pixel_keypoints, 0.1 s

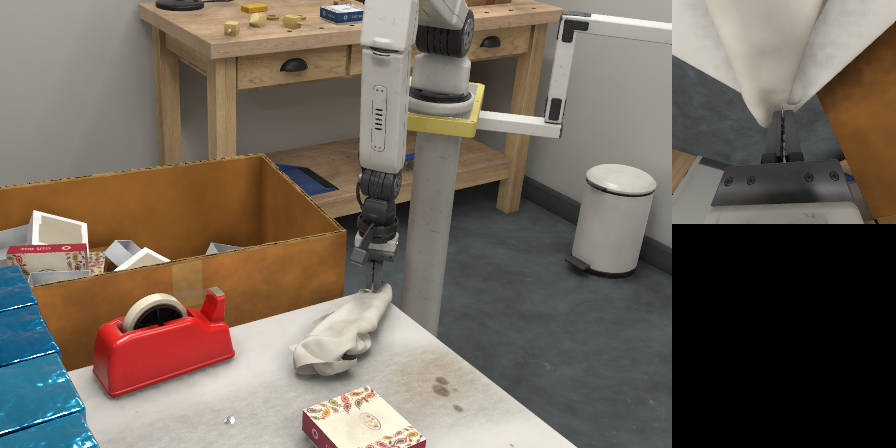R 66 101 1450, -5 90 44, -97 -14 18, 2. Camera 1497, 5 -90 -44

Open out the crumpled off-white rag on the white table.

R541492500549587498523581502
